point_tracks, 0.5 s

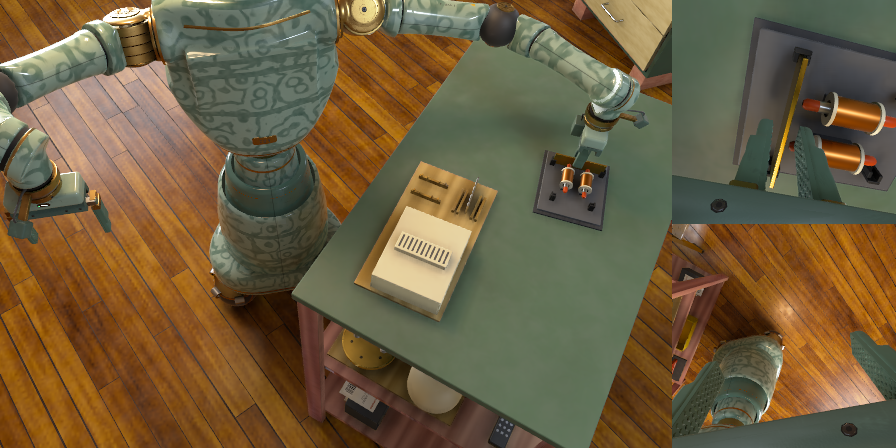R -450 10 1022, -1 55 84, -98 16 -11, 110. L 562 -152 1394, 0 56 83, -33 78 -53, 21. Base. Camera 2014, 1 -55 -84
0: (40.2, 186.3, 0.921)
1: (107.9, 222.8, 1.029)
2: (28.6, 234.9, 1.014)
10: (597.6, 120.6, 1.295)
11: (577.7, 163.5, 1.383)
12: (579.7, 150.6, 1.405)
base: (0.000, 0.000, 0.000)

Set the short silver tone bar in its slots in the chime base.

10: (582.4, 114.8, 1.259)
11: (560.1, 158.3, 1.350)
12: (567.8, 147.2, 1.368)
